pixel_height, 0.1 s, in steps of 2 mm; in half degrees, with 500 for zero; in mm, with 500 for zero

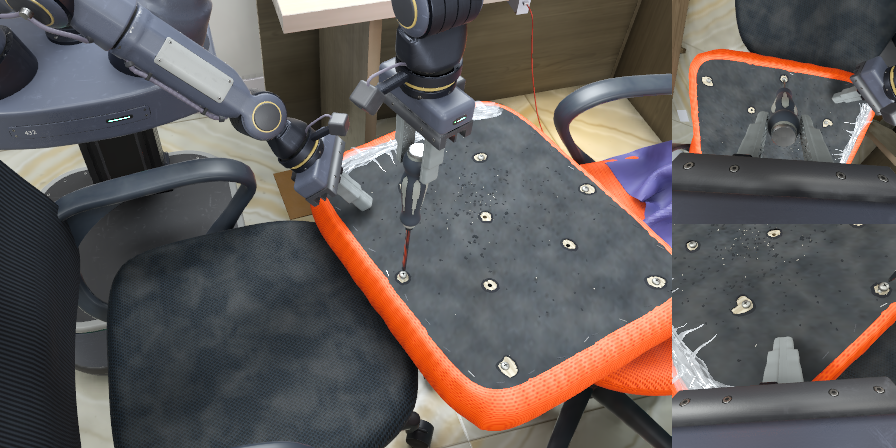R 40 817 737, 68 73 -9, -13 0 -99, 0. L 95 595 600, 0 100 0, -57 0 82, 35. Camera 1470, 0 76 65, 100 0 0

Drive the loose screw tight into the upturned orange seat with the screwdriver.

R361201326500500500500 L416160438500444500491
